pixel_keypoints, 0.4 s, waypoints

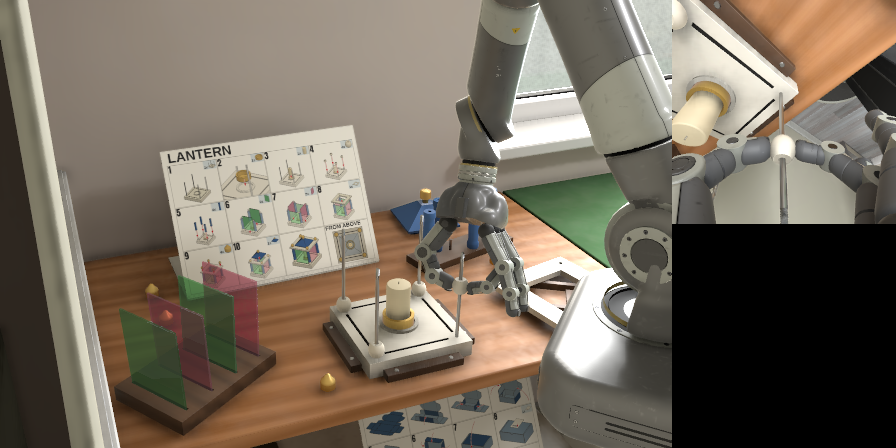R 201 107 1305, -13 99 9, 88 15 -45, 20, tips 0 -24 158, 30 95 176, 0 19 159, -30 96 176. Base. Camera 793, -1 -90 -44

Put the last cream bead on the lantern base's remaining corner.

R636521527614625510628630515t500504499i500501500m500493497r500500500 B500500500
